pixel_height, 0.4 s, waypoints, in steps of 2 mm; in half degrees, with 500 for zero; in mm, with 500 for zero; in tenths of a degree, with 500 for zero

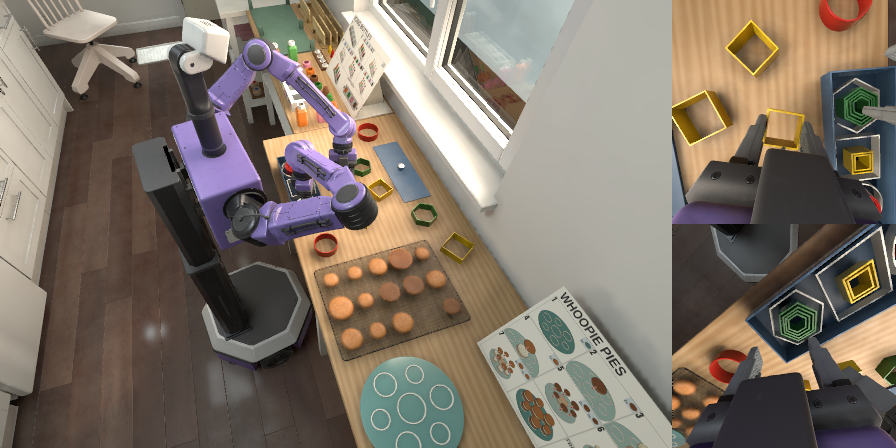R -89 989 850, 9 100 -1, 12 0 99, 67. L 26 1000 938, 2 94 -35, -100 0 -4, 49. Base. Camera 1928, 0 80 60, 100 0 0

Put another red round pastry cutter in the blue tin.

R318219470499468545527 L303171474500472500487 B500500500
